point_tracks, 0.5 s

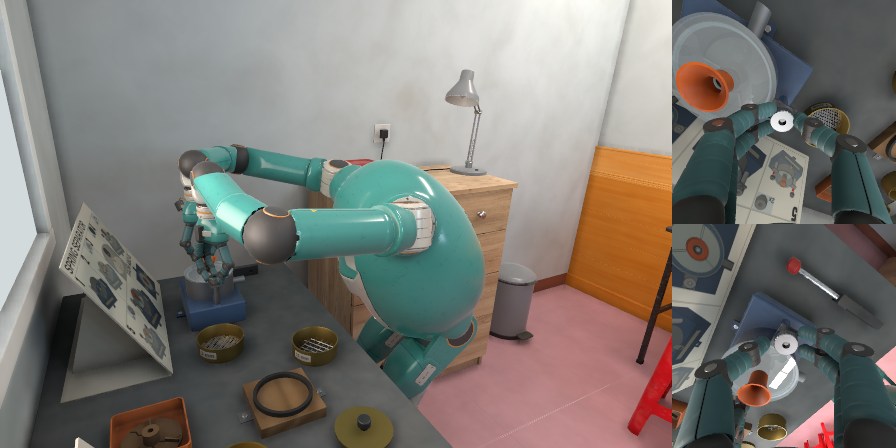R -355 75 1106, -2 95 32, 49 -27 83, 31, tips 0 -24 146, 12 24 146, -12 23 146. L -282 121 980, -3 94 33, 82 21 -54, 17, tips 0 18 145, 12 -16 146, -12 -18 146. Base. Camera 1348, 2 -95 -33
0: (197.1, 207.8, 1.068)
1: (193.6, 254.4, 1.085)
2: (208.0, 248.2, 1.127)
3: (0.000, -0.024, 0.146)
4: (0.012, 0.024, 0.146)
5: (-0.012, 0.023, 0.146)
10: (210.9, 226.3, 0.941)
11: (220.0, 276.7, 0.970)
12: (209.4, 272.3, 0.990)
13: (0.000, 0.018, 0.145)
14: (0.012, -0.016, 0.146)
15: (-0.012, -0.018, 0.146)
base: (0.000, 0.000, 0.000)

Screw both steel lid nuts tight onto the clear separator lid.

0: (197.2, 207.8, 1.067)
1: (195.3, 253.7, 1.090)
2: (206.5, 248.9, 1.123)
3: (0.000, -0.018, 0.146)
4: (0.012, 0.017, 0.146)
5: (-0.012, 0.017, 0.146)
10: (210.7, 226.2, 0.941)
11: (220.3, 276.8, 0.969)
12: (208.7, 272.1, 0.991)
13: (0.000, 0.020, 0.145)
14: (0.012, -0.018, 0.146)
15: (-0.012, -0.020, 0.146)
